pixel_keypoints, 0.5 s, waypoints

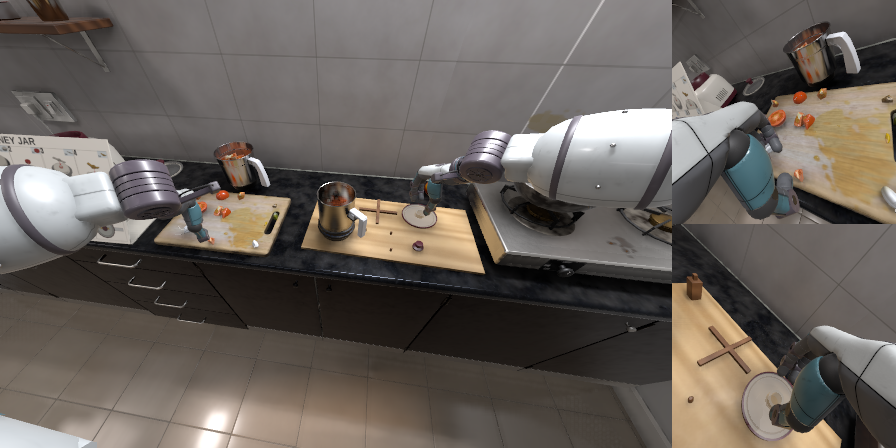R 273 -66 707, 0 69 73, -18 -72 68, 46, tips 21 25 153, 34 91 154, 9 91 155. L -373 14 624, 0 68 73, 56 60 -56, 21, tips 24 -29 133, 25 -87 135, 8 -54 93. Base. Head 10 47. Camera 546, 0 -68 -73

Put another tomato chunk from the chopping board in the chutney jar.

R597419501591480496579457505t500500500i500500500 L357487585379537572373521574t500501500i500500500m500500500 B500500500
